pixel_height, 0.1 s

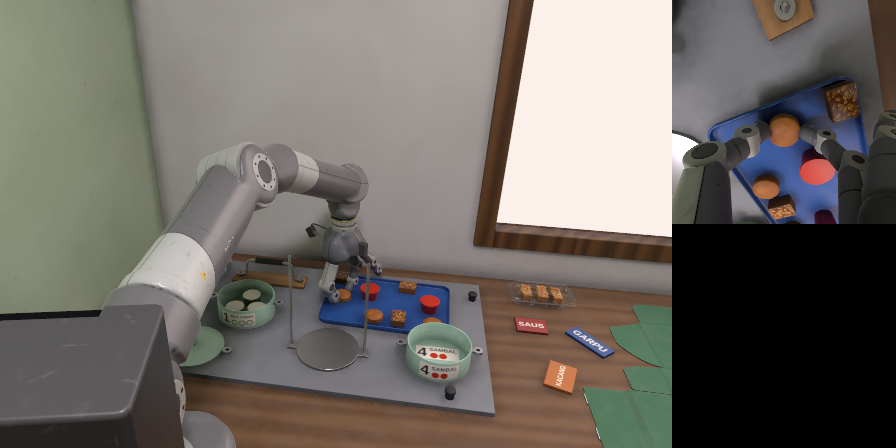R 25 737 1092, 0 100 0, 59 0 81, 36, tips 0 -30 176, 30 117 163, 0 29 178, -30 120 161. Base. Camera 777, 1 45 89, 100 -1 0

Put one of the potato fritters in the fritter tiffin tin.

R341289043500500500497t500501500i500505496m500499500r500500499 B500500500
